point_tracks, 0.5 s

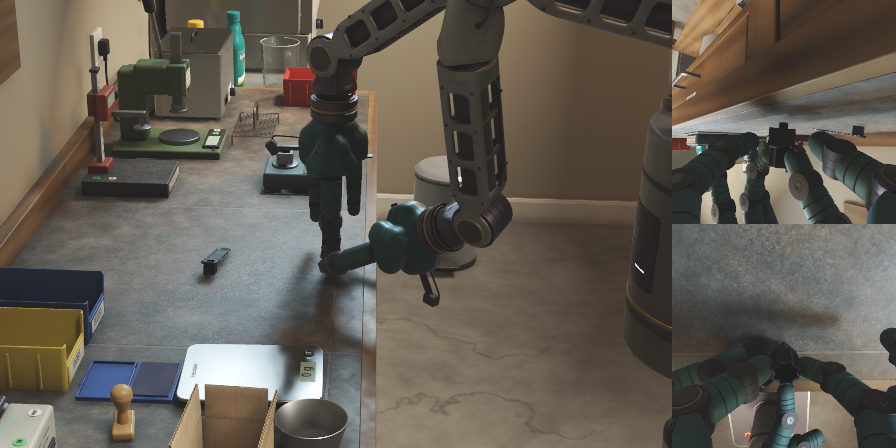R -8 24 2089, -2 92 39, 4 -39 92, 25, tips 0 -27 231, 37 124 232, 0 26 233, -37 142 224. L 23 62 2064, -61 21 76, -72 24 -64, 60, tips 0 45 232, 37 -164 207, 0 -43 235, -37 -164 207. Camera 910, 2 -92 -39
0: (331.9, 175.4, 2.042)
1: (330.4, 240.5, 2.069)
2: (331.5, 230.8, 2.110)
3: (0.000, -0.027, 0.231)
4: (0.037, 0.124, 0.232)
5: (0.000, 0.026, 0.233)
6: (-0.037, 0.142, 0.224)
10: (389.8, 244.0, 1.972)
11: (332.0, 262.5, 2.038)
12: (363.0, 251.2, 2.089)
13: (0.000, 0.045, 0.232)
14: (0.037, -0.164, 0.207)
15: (0.000, -0.043, 0.235)
16: (-0.037, -0.164, 0.207)

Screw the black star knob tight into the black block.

0: (331.3, 165.0, 2.024)
1: (329.6, 229.2, 2.057)
2: (329.8, 222.8, 2.085)
3: (0.000, -0.015, 0.226)
5: (0.000, 0.007, 0.227)
6: (-0.037, 0.143, 0.224)
10: (414.8, 247.7, 1.930)
11: (355.0, 267.3, 1.996)
12: (386.2, 255.4, 2.048)
13: (0.000, 0.045, 0.231)
14: (0.037, -0.163, 0.207)
